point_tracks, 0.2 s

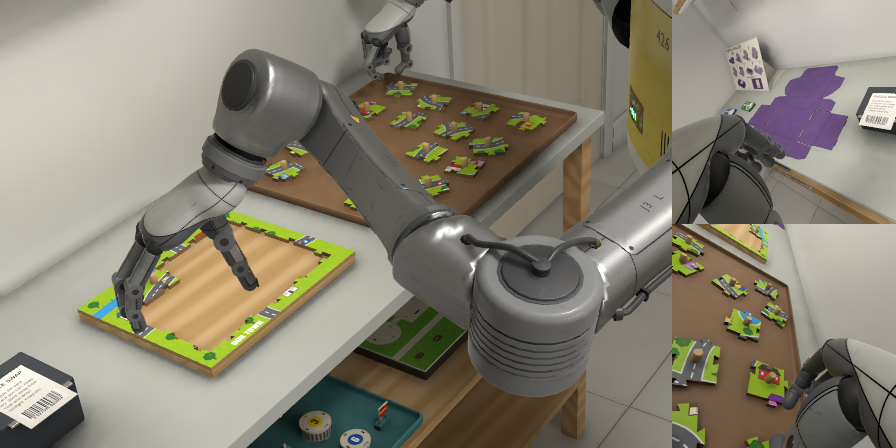R 106 -292 2214, 9 85 52, -86 32 -39, 14, tips 16 29 122, 18 72 124, 7 47 80, -11 44 71. L -151 71 1170, 10 85 52, 93 -27 25, 104, tips 9 10 133, 25 -112 135, 6 -113 135, -11 -113 131. Base. Camera 1764, -10 -85 -52
0: (384.8, 17.6, 2.152)
1: (396.0, 72.7, 2.220)
2: (381.4, 77.4, 2.207)
3: (0.016, 0.029, 0.122)
4: (0.018, 0.072, 0.124)
5: (0.007, 0.047, 0.080)
6: (-0.011, 0.044, 0.071)
10: (169.8, 191.8, 1.108)
11: (246.8, 274.6, 1.185)
12: (132.7, 307.8, 1.154)
13: (0.009, 0.010, 0.133)
14: (0.025, -0.112, 0.135)
15: (0.006, -0.113, 0.135)
16: (-0.011, -0.113, 0.131)
base: (0.000, 0.000, 0.000)

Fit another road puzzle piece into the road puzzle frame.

0: (393.8, 16.3, 2.179)
1: (405.5, 70.6, 2.248)
2: (390.8, 75.3, 2.235)
5: (0.007, 0.047, 0.079)
10: (169.8, 192.5, 1.108)
11: (246.8, 275.3, 1.185)
12: (132.7, 308.5, 1.155)
base: (0.000, 0.000, -0.001)
